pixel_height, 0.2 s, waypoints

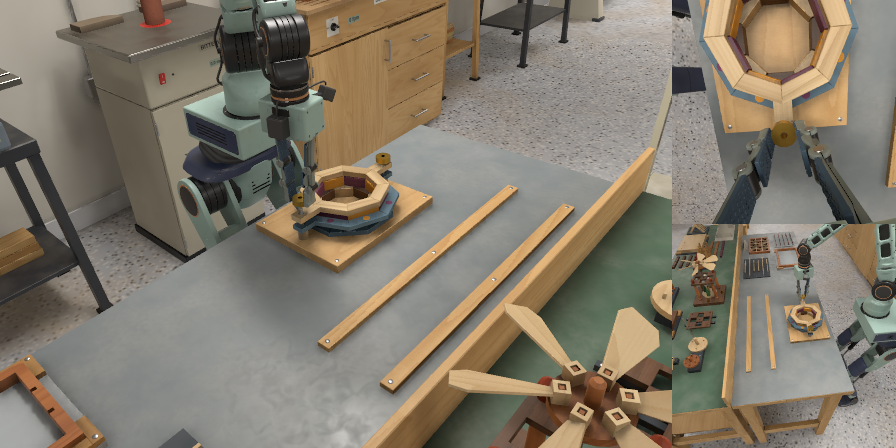R -97 541 902, -1 100 0, 85 1 -52, 29. Base. Camera 662, -3 56 83, 100 5 0

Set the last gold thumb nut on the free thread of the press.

R298193116500500500488 B500500500
